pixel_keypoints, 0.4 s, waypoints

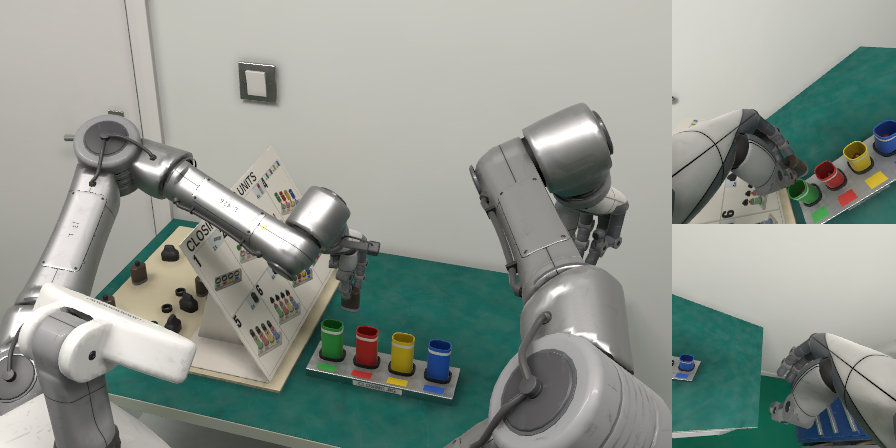R 308 50 1004, 0 87 50, 68 -37 64, 39, tips 14 23 134, 25 78 135, 6 78 135, -11 43 72. L 24 112 1368, 0 85 52, -31 49 -81, 16, tips 16 -35 134, 26 -67 135, 7 -67 135, -11 -46 60. Base. Camera 959, 0 -86 -50

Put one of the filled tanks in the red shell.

R751432500724571498748542501t500500500i500500500m500500500r500500500 L532532503529623506532613498t500486496i499508498m500505498r500500500 B500500500
